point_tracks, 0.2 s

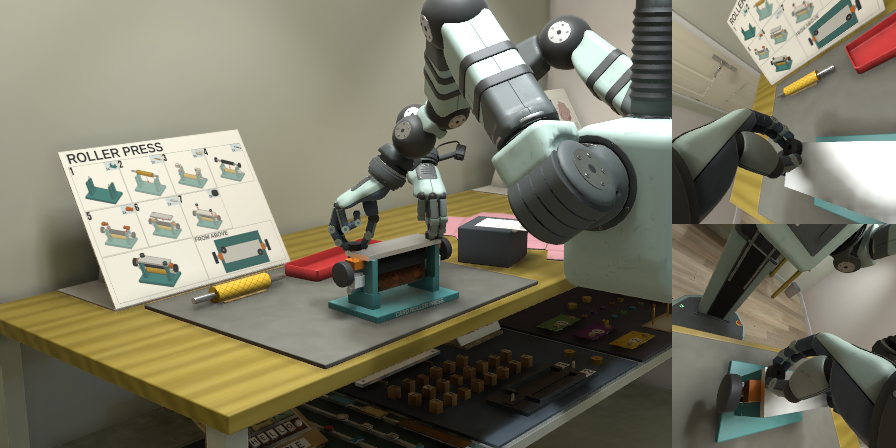R 168 12 1618, 1 98 21, 12 21 -97, 18, tips 13 25 104, 21 54 105, 5 56 105, -8 36 47. L 32 30 1546, 2 98 21, 100 0 -9, 17, tips 12 -25 104, 20 -56 105, 5 -55 105, -8 -36 47. Base. Camera 493, -2 -98 -22
0: (433.2, 161.2, 1.593)
1: (429.8, 227.6, 1.636)
2: (434.6, 232.3, 1.600)
3: (0.013, 0.025, 0.104)
4: (0.021, 0.054, 0.105)
5: (0.005, 0.056, 0.105)
6: (-0.008, 0.036, 0.047)
10: (353.6, 169.6, 1.521)
11: (365.8, 241.5, 1.544)
12: (343.2, 241.4, 1.548)
13: (0.012, -0.025, 0.104)
14: (0.020, -0.056, 0.105)
15: (0.005, -0.055, 0.105)
16: (-0.008, -0.036, 0.047)
base: (0.000, 0.000, 0.000)

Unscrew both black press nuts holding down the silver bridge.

0: (432.8, 161.1, 1.592)
1: (429.9, 227.6, 1.635)
2: (433.7, 232.1, 1.600)
3: (0.013, 0.025, 0.103)
10: (353.8, 168.9, 1.522)
11: (365.4, 240.9, 1.544)
12: (344.0, 240.6, 1.549)
